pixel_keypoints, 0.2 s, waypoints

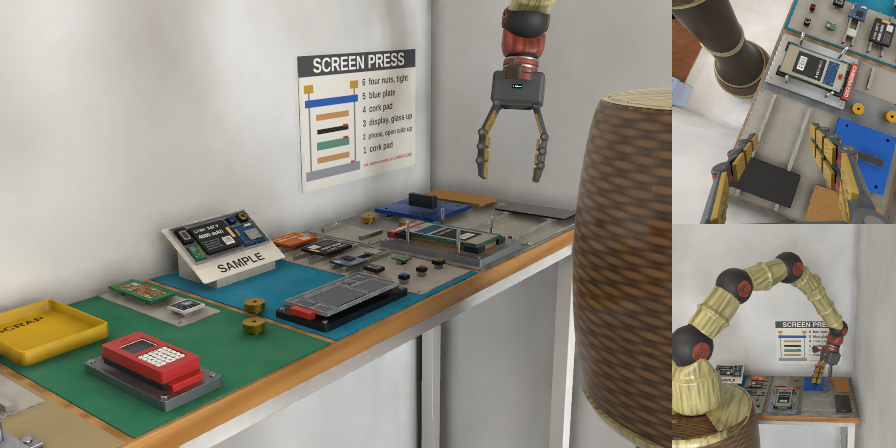R 318 -97 1385, -10 99 0, -95 -10 31, 82. Base. Camera 366, -2 -97 -25

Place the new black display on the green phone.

R683318513709414536657415504 B500500500
